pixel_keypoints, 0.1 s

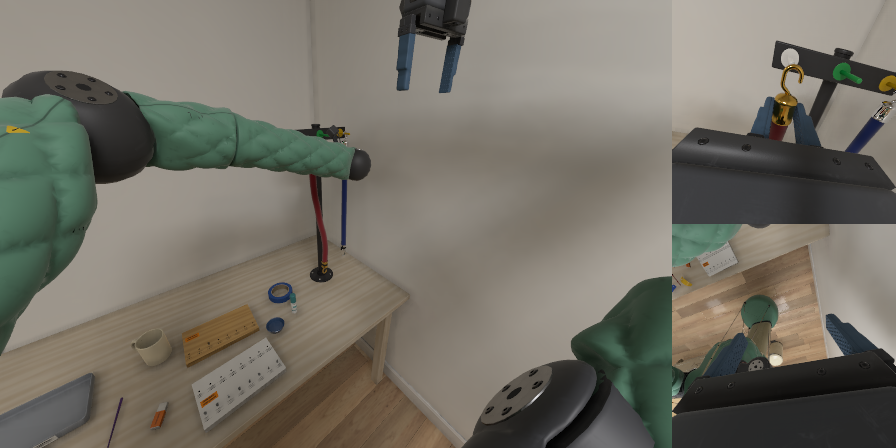R 163 -253 410, 0 89 45, 83 -25 49, 110. L -78 -237 770, -63 -35 69, 78 -28 56, 28. Camera 789, 0 -89 -45

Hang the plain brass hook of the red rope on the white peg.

R602158499564288500609293500 L495397511476389499470389519
